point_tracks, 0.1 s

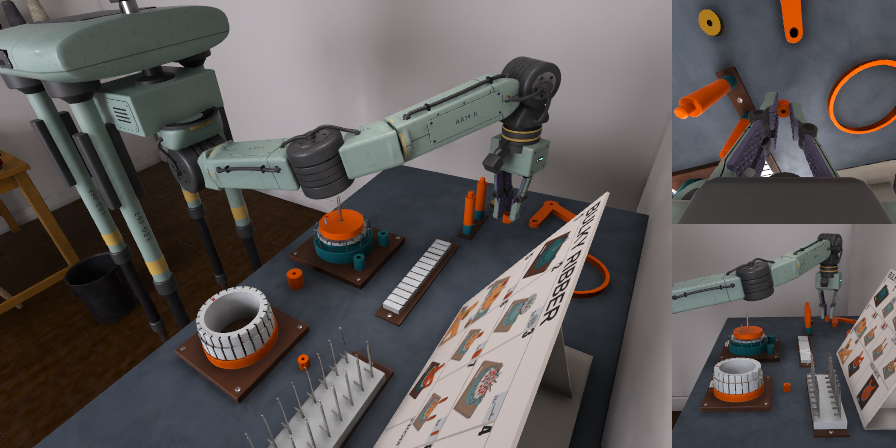R 341 -29 773, 11 82 55, 57 40 -72, 14. Base. Camera 516, -11 -82 -55
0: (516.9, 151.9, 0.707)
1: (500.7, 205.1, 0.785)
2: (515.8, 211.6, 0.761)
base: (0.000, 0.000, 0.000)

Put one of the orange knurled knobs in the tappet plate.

0: (508.6, 127.1, 0.684)
1: (493.5, 185.5, 0.759)
2: (507.3, 189.3, 0.742)
